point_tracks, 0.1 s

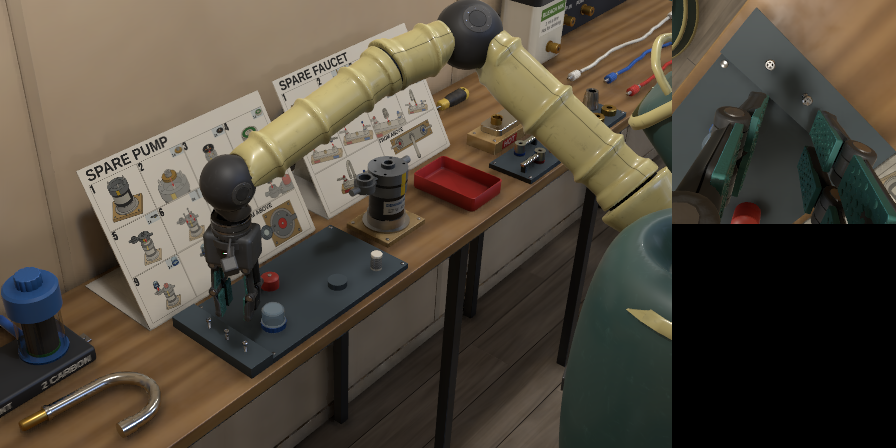R -164 129 1543, 0 83 56, -97 -14 22, 36. Camera 1910, 0 -83 -55
0: (231.9, 241.2, 1.476)
1: (252.6, 303.1, 1.537)
2: (220.8, 297.8, 1.549)

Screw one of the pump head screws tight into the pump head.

0: (217.6, 259.6, 1.463)
1: (238.5, 321.3, 1.524)
2: (206.4, 316.0, 1.535)
